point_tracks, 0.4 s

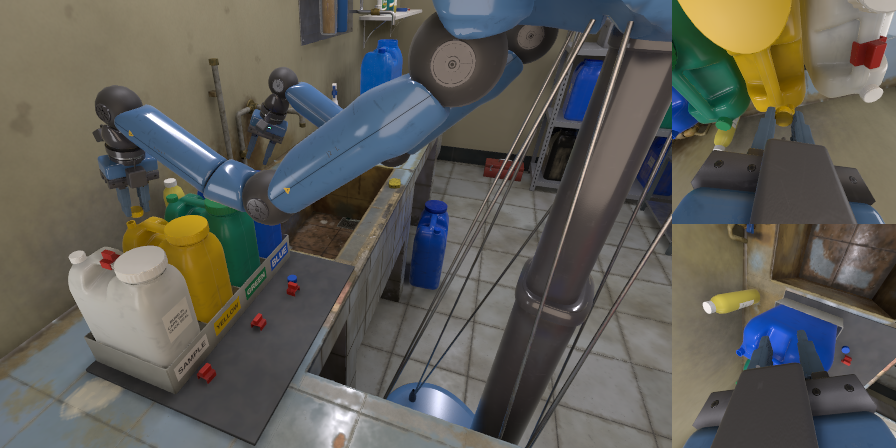R -223 -193 1061, -41 72 56, 91 31 27, 37. L -433 -38 805, -20 77 61, -72 30 -62, 26. Base. Camera 1039, -1 -85 -53
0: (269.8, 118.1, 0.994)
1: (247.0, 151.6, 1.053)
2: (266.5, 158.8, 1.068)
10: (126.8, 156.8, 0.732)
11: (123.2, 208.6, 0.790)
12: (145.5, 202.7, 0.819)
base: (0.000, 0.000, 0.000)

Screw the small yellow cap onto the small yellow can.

10: (120.3, 158.1, 0.729)
11: (124.3, 209.7, 0.792)
12: (133.4, 206.4, 0.806)
